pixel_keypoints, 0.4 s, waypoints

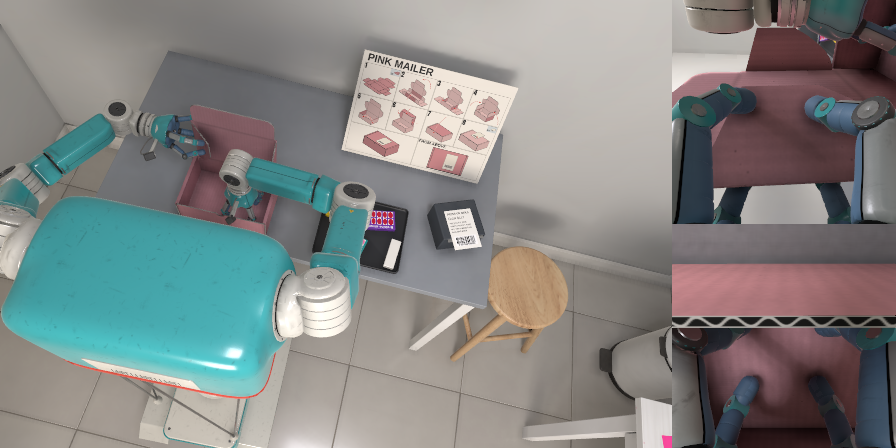R -254 -44 1365, -10 41 91, -54 -79 29, 60, tips 0 -37 124, 36 0 123, 0 36 123, -37 0 123. L -337 -212 1265, 96 26 5, -27 92 29, 44, tips 0 28 123, 34 0 124, 0 -29 123, -31 0 123. Base. Camera 1256, 10 -42 -90

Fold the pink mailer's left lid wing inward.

R404447508415496506400459508t500500500i505500502m500505500r499500501 L323355505367388503371361506t500493498i484500495m500510497r512500497 B500500500
